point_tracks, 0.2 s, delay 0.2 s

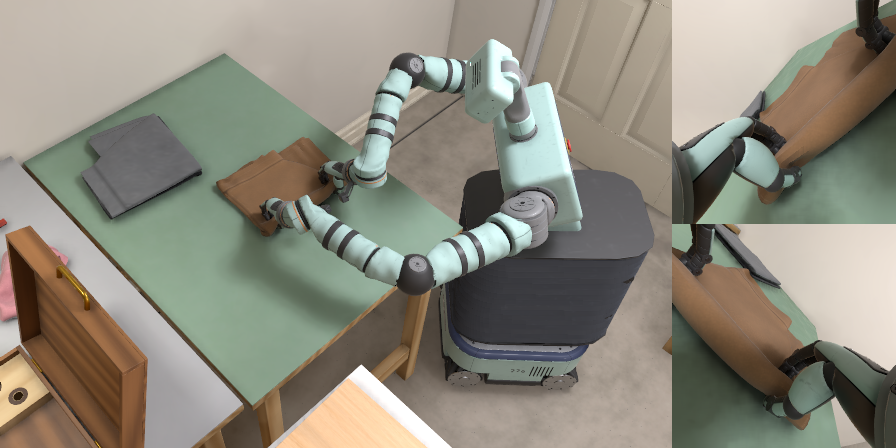R -15 -100 1847, -14 50 85, -65 -69 30, 32, tips 13 18 104, 17 63 105, 4 63 104. L -153 -6 1771, -14 50 85, 66 69 -30, 22, tips 14 -25 103, 17 -59 105, 3 -61 104. Base. Camera 1392, 1 -63 -78
0: (335.6, 158.7, 1.745)
1: (335.8, 191.8, 1.839)
2: (322.9, 178.5, 1.855)
3: (0.013, 0.018, 0.104)
4: (0.017, 0.063, 0.105)
5: (0.004, 0.063, 0.104)
10: (278.3, 195.2, 1.669)
11: (280.2, 226.3, 1.765)
12: (269.7, 214.8, 1.777)
13: (0.014, -0.025, 0.103)
14: (0.017, -0.059, 0.105)
15: (0.003, -0.061, 0.104)
base: (0.000, 0.000, 0.000)

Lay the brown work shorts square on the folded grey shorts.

0: (335.4, 159.0, 1.746)
1: (330.6, 187.0, 1.846)
2: (325.7, 181.8, 1.852)
3: (0.016, 0.049, 0.094)
4: (0.017, 0.040, 0.099)
5: (0.004, 0.048, 0.102)
10: (278.2, 195.8, 1.671)
11: (276.3, 222.8, 1.771)
12: (271.4, 217.3, 1.777)
13: (0.015, -0.049, 0.094)
14: (0.017, -0.041, 0.099)
15: (0.003, -0.050, 0.102)
